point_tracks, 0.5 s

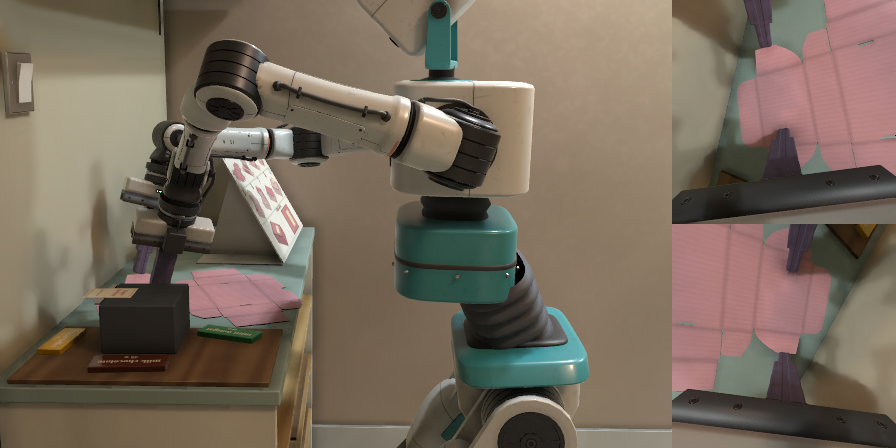R -379 83 1501, -24 97 2, -89 -22 -40, 0. L -315 136 1348, -30 88 36, 91 15 38, 0. Base. Camera 412, 1 -98 -19
0: (153.7, 205.7, 1.499)
1: (144.1, 266.9, 1.505)
2: (133.8, 264.9, 1.497)
10: (168.9, 241.1, 1.305)
11: (159.3, 302.2, 1.352)
12: (147.8, 300.8, 1.344)
base: (0.000, 0.000, 0.000)

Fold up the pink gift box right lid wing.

0: (152.5, 210.2, 1.485)
1: (146.1, 272.6, 1.463)
2: (135.3, 270.6, 1.455)
10: (168.7, 248.3, 1.307)
11: (159.7, 309.2, 1.354)
12: (148.2, 308.0, 1.346)
